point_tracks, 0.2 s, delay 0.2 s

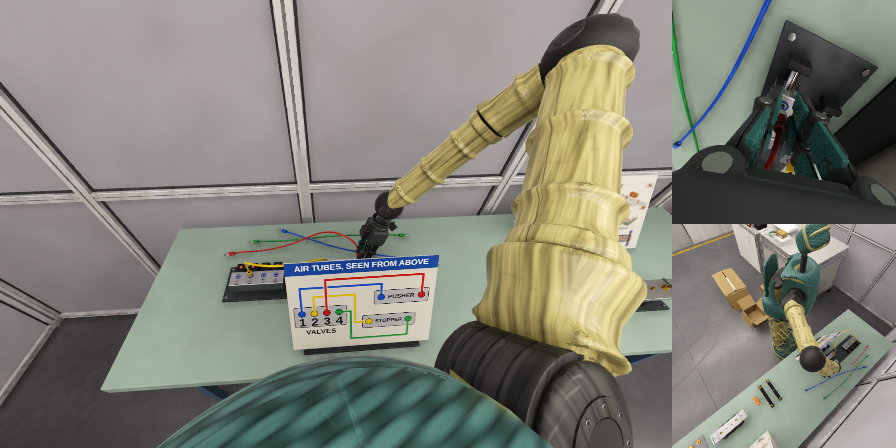R 103 106 922, -25 70 66, 16 71 -69, 16. Base. Head -30 46. Camera 834, 0 -69 -72
0: (375.0, 229.5, 0.842)
1: (362.1, 248.3, 0.934)
2: (364.4, 256.0, 0.910)
base: (0.000, 0.000, 0.000)
head: (-0.525, 0.803)

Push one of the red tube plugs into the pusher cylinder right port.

0: (374.6, 230.8, 0.848)
1: (362.2, 251.0, 0.934)
2: (363.5, 255.4, 0.920)
base: (0.000, 0.000, -0.001)
